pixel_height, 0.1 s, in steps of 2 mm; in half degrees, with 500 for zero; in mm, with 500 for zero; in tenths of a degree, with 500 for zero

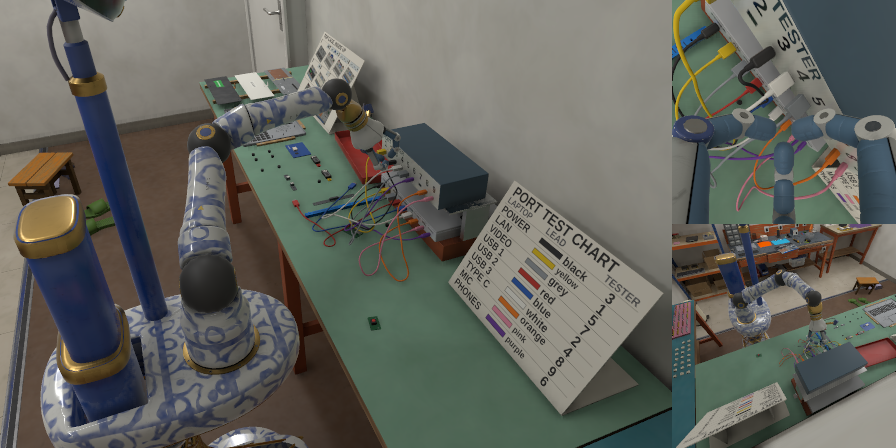R 117 704 1297, 52 83 19, 67 -25 -70, 16, tips 0 -16 133, 14 8 132, -13 8 133. Base. Camera 1722, -2 57 82, 100 3 0

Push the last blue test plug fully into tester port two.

R360157499497471501501t500500499i500501500m500500500 B500500500
